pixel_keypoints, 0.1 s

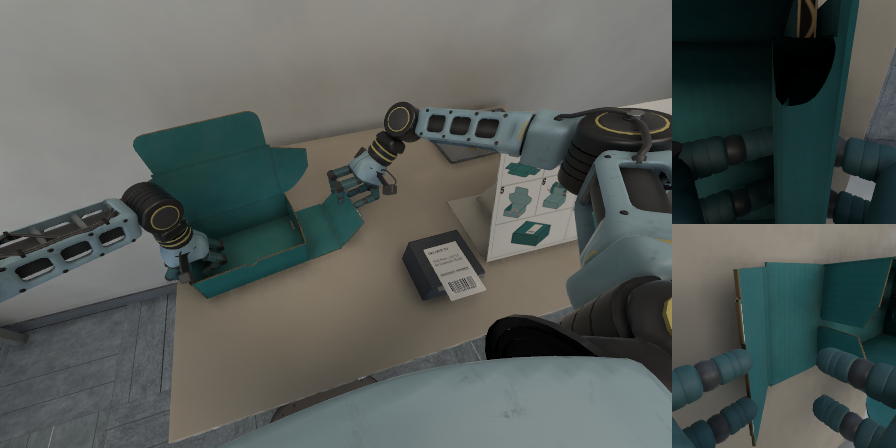R 16 -53 639, -55 66 51, -73 -9 -68, 37, tips 19 -26 110, 19 27 112, -19 27 112, -19 -26 110. L -305 104 615, -3 59 80, -92 30 -26, 3, tips 19 10 107, 19 -9 107, -19 -9 107, -19 10 107. Base. Head -20 54. Camera 565, 0 -58 -81

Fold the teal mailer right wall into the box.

R533409495511470498491464490t500498502i500501500m500501500r500499501 L347527514365571513373566510t500492495i500512490m500512490r500487490 B500500500
